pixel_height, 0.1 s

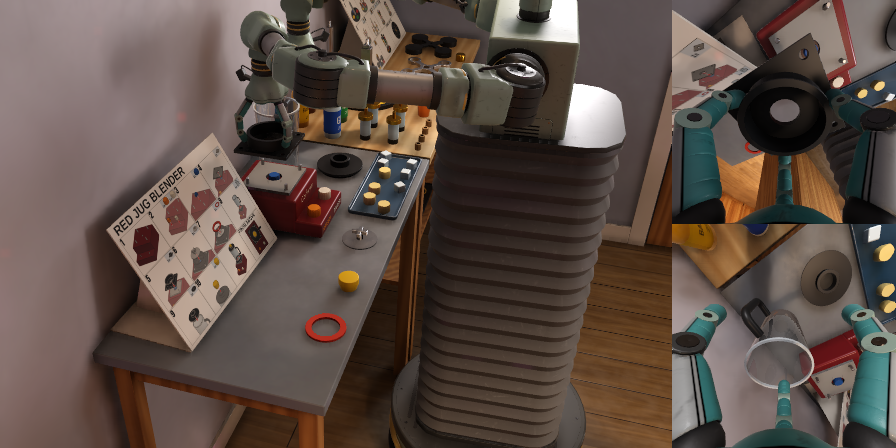R -97 854 1935, 0 100 0, 20 0 -98, 138, tips 0 -77 147, 67 39 147, -67 39 147. L -152 812 1574, 1 100 0, 30 0 95, 97, tips 0 59 147, 48 -27 147, -48 -27 147. Base. Camera 1084, 0 56 83, 100 0 0

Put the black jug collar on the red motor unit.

R299084230500500500501t500500500i500500500m500500500 L267123264500499500485t500481499i471514495m529515495 B500500500
